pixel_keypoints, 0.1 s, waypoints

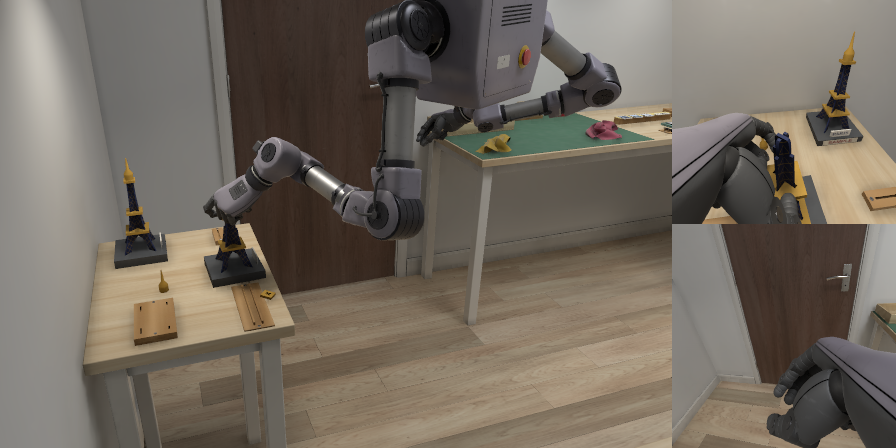R 276 -264 1802, -62 76 20, -20 -40 89, 19, tips 15 30 124, 22 63 126, 5 64 126, -11 40 66, -27 38 59. L -259 -19 1375, -18 57 80, 87 -28 40, 21, tips 15 -22 108, 23 -70 110, 5 -45 64, -12 -43 57, -28 -40 51. Base. Camera 700, -1 -91 -41

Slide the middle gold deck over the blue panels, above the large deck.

R610330500588377500583372500t500500500i500500500m500501500r500500500l500501500 L396457510399500507390504511t500493499i500506498m500500499r500500500l500500500 B500500500
